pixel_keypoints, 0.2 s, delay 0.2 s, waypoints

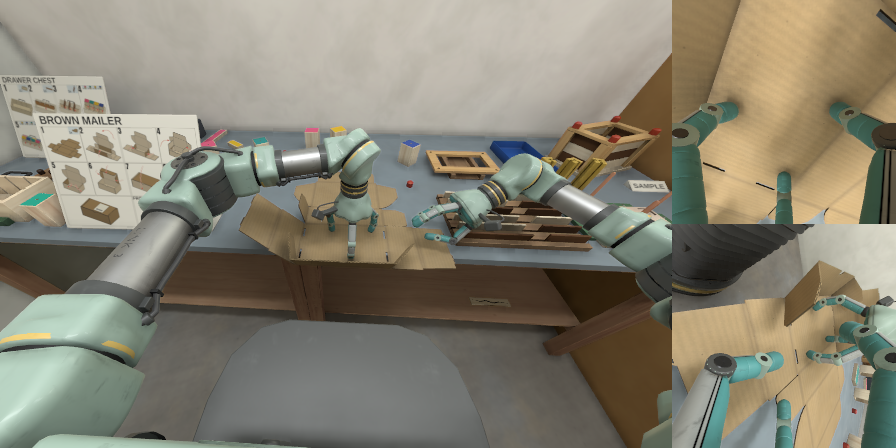R 223 22 559, -79 54 30, -53 -84 10, 83, tips 0 -9 140, 60 35 146, -60 35 146. L 40 33 602, 1 71 70, -84 -38 39, 106, tips 0 60 146, 52 -30 146, -55 -31 146. Base. Head 3 45. Camera 465, 0 -71 -71

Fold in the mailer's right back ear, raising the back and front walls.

R634471503605550498571474507t500534475i526515489m474515489 L515471511498510503531532519t500493500i491505500m512506501 B500500500 E499500
